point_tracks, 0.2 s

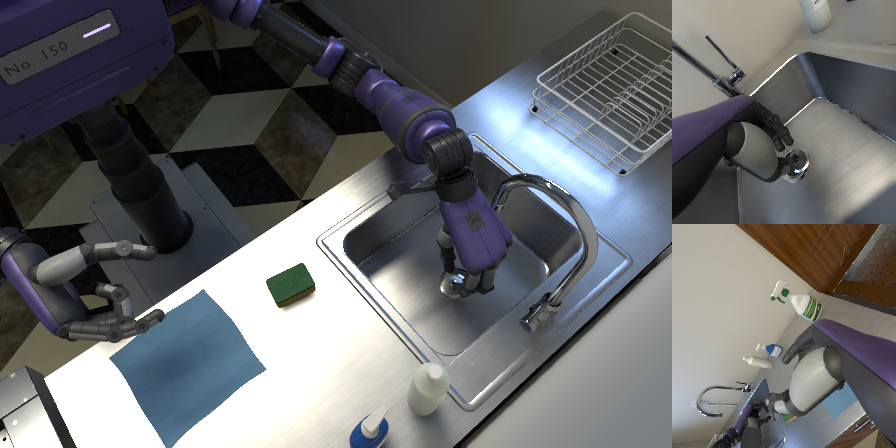R -332 109 905, 98 -16 15, 18 97 -13, 54, tips 27 27 218, 27 137 219, 11 76 130, -17 70 116, -37 68 104. L 298 124 1269, 3 52 85, -51 -73 46, 27, tips 27 -55 218, 41 -109 220, 11 -109 219, -17 -71 115, -38 -68 104. Camera 1232, -3 -52 -85
0: (73.8, 297.7, 0.886)
1: (143.0, 264.6, 0.909)
2: (148.5, 306.1, 0.900)
3: (0.027, 0.027, 0.218)
4: (0.027, 0.137, 0.219)
5: (0.011, 0.076, 0.130)
6: (-0.017, 0.070, 0.116)
7: (-0.037, 0.068, 0.104)
10: (465.1, 250.2, 1.167)
11: (450.1, 266.0, 1.280)
12: (462.0, 280.8, 1.258)
13: (0.027, -0.055, 0.218)
14: (0.041, -0.109, 0.220)
15: (0.011, -0.109, 0.219)
16: (-0.017, -0.071, 0.115)
17: (-0.038, -0.068, 0.104)

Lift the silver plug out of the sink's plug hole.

0: (73.9, 297.7, 0.886)
1: (143.0, 264.6, 0.909)
2: (148.6, 306.1, 0.900)
3: (0.027, 0.026, 0.218)
7: (-0.036, 0.068, 0.104)
10: (465.3, 250.2, 1.167)
11: (450.2, 266.0, 1.280)
12: (462.0, 280.8, 1.258)
14: (0.042, -0.108, 0.220)
17: (-0.037, -0.068, 0.105)
